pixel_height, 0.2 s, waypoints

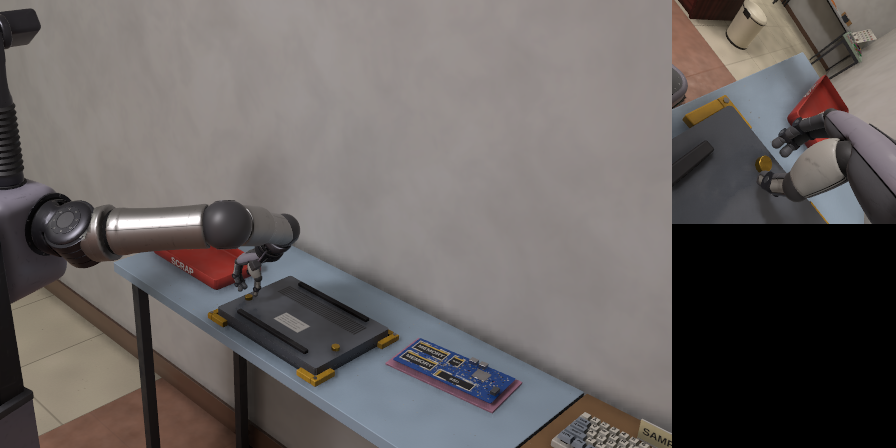R -172 934 1632, 0 100 0, -76 0 65, 27, tips 13 20 104, 20 59 105, 5 59 105, -8 34 55. Base. Camera 991, 1 43 90, 100 -3 0

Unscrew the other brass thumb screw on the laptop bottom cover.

R248293043500500500499t500500500i500500500m500500500r500500500 B500500500
